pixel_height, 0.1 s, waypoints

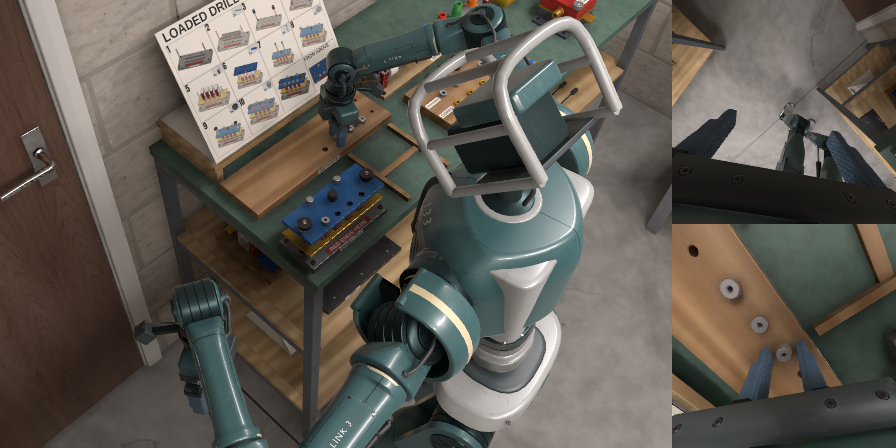R 54 1251 1222, 0 100 0, 41 0 -91, 30. L -154 1100 544, 0 100 0, 19 0 98, 110. Base. Camera 1286, 3 79 61, 100 -4 0

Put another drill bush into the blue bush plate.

R336135036500500499479 L210372186 B500500500
